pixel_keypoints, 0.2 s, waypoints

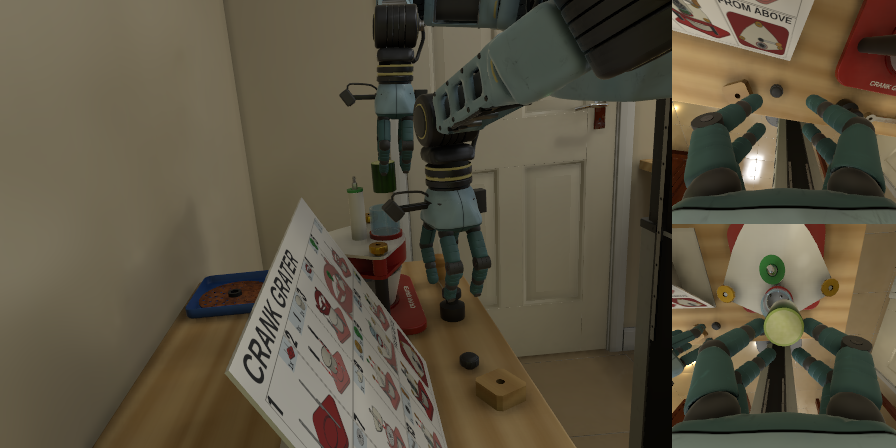R 100 -103 888, 2 96 28, 4 -29 96, 35, tips 19 -25 131, 19 25 131, -19 17 129, -19 -17 129. L 162 78 714, 11 96 27, -19 -25 95, 44, tips 18 30 131, 19 -30 131, -19 -29 131, -19 30 131. Base. Camera 414, -10 -96 -27

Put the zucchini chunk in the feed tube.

R556317495557427501555421486t500506499i500491498m500500500r500500500 L612456501606570503626596497t500500500i500500500m500501500r500500500 B500500500
